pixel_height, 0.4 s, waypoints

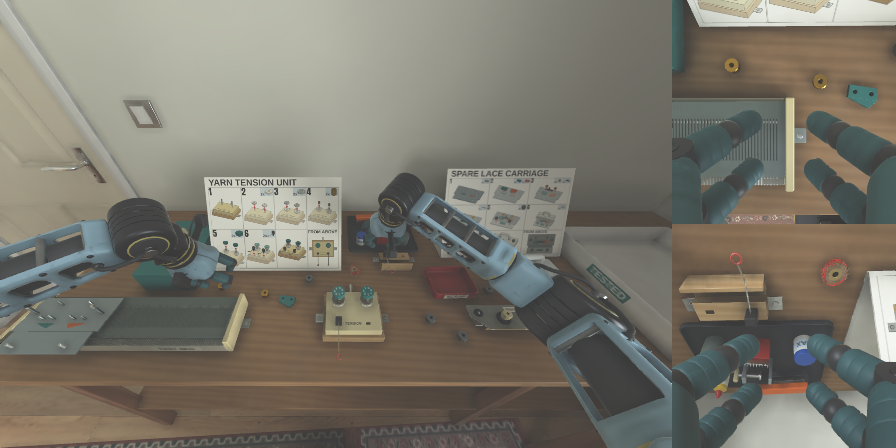R 126 438 455, 0 91 41, -100 0 1, 29, tips 19 -23 131, 19 23 131, -19 23 131, -19 -23 131. L -267 414 308, 0 94 35, 100 1 -1, 27, tips 18 22 131, 19 -22 131, -19 -22 131, -19 22 131. Base. Head 0 40. Camera 598, 0 65 76, 100 0 0

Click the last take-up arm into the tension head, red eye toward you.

R385245078502499500499t500500500i500500500m500500500r500500500 L216275184500500500499t500500500i500500500m500500500r500500500 B500500500
